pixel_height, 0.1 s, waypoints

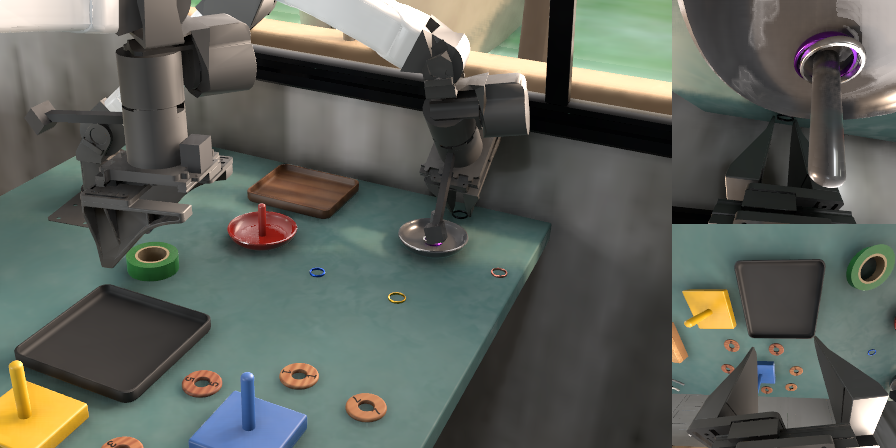R -200 435 766, 2 100 -6, 26 5 97, 75. L 182 550 1072, 30 76 57, -88 0 47, 24. Camera 563, 1 48 88, 100 -2 0

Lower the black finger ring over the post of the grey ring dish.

R125238128 L460206014500500500495
